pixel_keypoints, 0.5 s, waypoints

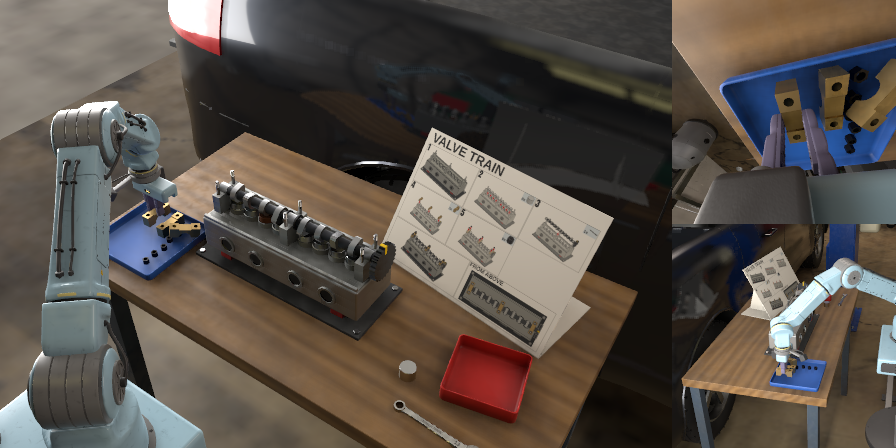R -429 -41 1583, 1 76 65, 82 36 -44, 19. Base. Camera 1030, 0 -77 -64

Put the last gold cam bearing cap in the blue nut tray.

R304414509311474506317479511 B500500500
